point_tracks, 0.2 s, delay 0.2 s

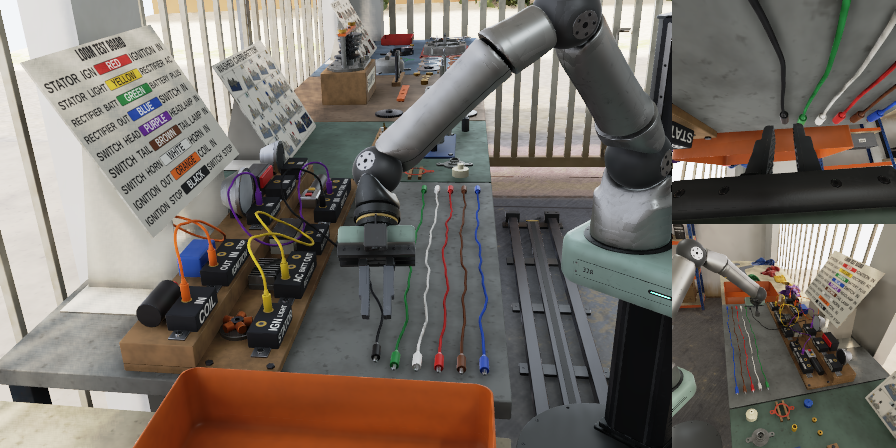R 57 120 957, -3 91 -42, 99 -2 -11, 19. Base. Camera 527, -5 -92 -39
0: (376.0, 230.6, 1.007)
1: (361.4, 308.5, 0.959)
2: (389.5, 308.4, 0.954)
base: (0.000, 0.000, 0.000)

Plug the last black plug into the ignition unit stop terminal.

0: (377.7, 252.9, 0.985)
1: (361.5, 333.5, 0.937)
2: (390.3, 333.9, 0.932)
